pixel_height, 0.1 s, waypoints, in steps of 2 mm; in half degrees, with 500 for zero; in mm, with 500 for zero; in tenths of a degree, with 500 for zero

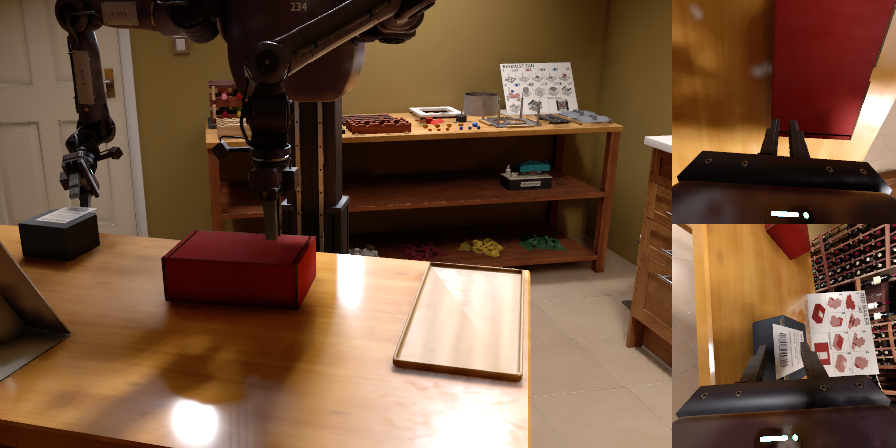R -581 449 1534, 21 42 -88, -14 -88 -45, 46. L -111 396 1174, 0 100 1, 19 -1 98, 13. Base. Camera 1445, 0 31 95, 100 0 0

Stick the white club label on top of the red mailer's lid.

R078202498500500501463 L272230524499500500499 B500500500
